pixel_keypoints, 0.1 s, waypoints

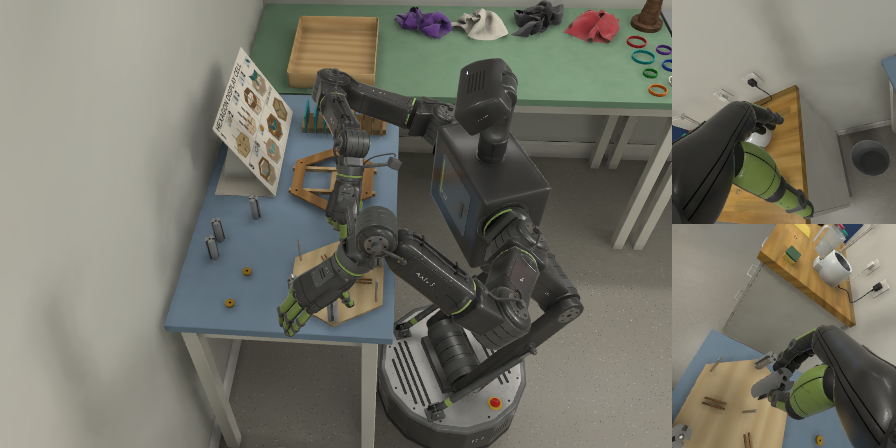R 36 23 1488, 3 66 75, -23 74 -64, 20, tips 15 28 125, 24 63 126, 6 63 126, -10 43 56, -22 42 51. L -33 155 1098, 4 66 75, 96 -22 14, 96, tips 15 12 123, 21 -106 124, 4 -106 125, -13 -107 122, -28 -104 102. Base. Camera 2207, -3 -67 -75

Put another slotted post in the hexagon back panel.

R531476485531520483530532489t501511498i499494499m500496498r500500500l500500500 L477565500512615500450638499 B500500500
